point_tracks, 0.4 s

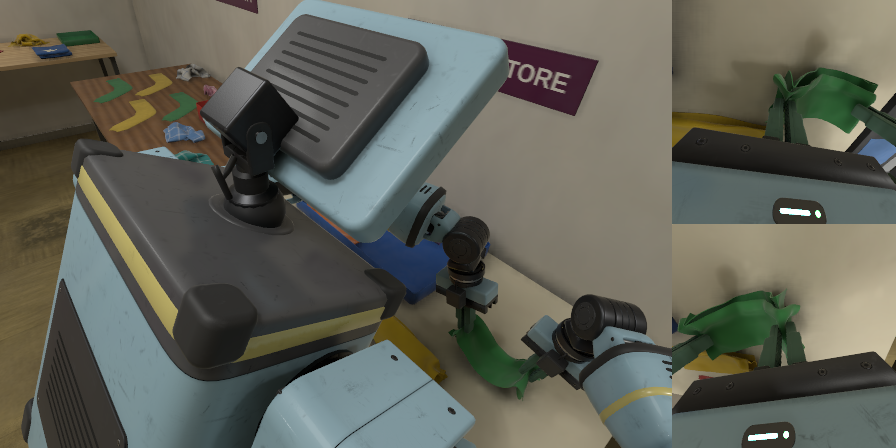R 370 282 717, -17 65 74, 65 64 -42, 9. L 274 213 795, 15 88 45, 65 26 -72, 5. Base. Camera 714, 2 -79 -62
0: (568.9, 344.5, 0.628)
1: (522.7, 364.7, 0.723)
2: (535.6, 376.8, 0.711)
10: (464.9, 277.2, 0.741)
11: (469.8, 326.3, 0.786)
12: (459.3, 321.0, 0.804)
base: (0.000, 0.000, 0.000)

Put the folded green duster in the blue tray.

0: (569.8, 344.1, 0.627)
1: (523.5, 364.5, 0.721)
2: (535.6, 375.9, 0.710)
10: (464.8, 276.5, 0.740)
11: (469.9, 325.8, 0.784)
12: (459.5, 320.7, 0.802)
